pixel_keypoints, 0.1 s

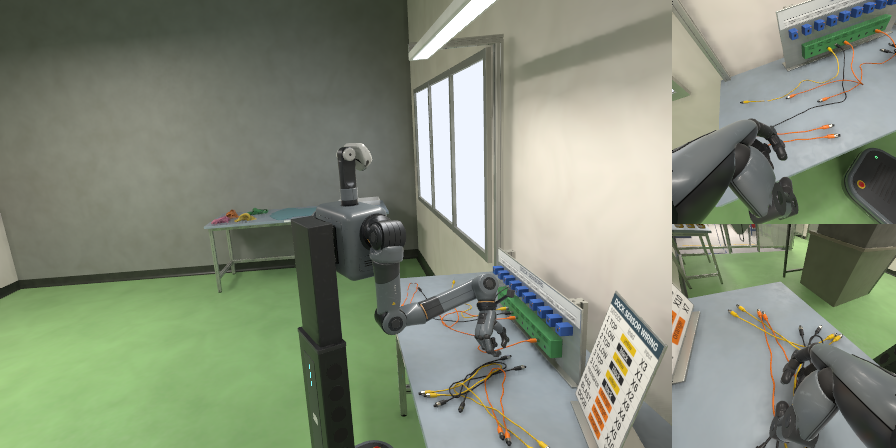R 544 418 1378, 53 85 2, -74 47 -48, 12, tips 18 26 108, 26 66 109, 6 43 75, -13 40 67. L 220 176 2118, -21 97 -11, -97 -22 -9, 12, tips 17 -26 107, 26 -66 109, 6 -44 75, -13 -41 67. Base. Camera 849, -9 -97 -22

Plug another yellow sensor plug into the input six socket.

R648651467671696461662707460t500499500i500500500m500500499r500501500 L547516500538549500546551500t500501500i500500500m500500500r500500499
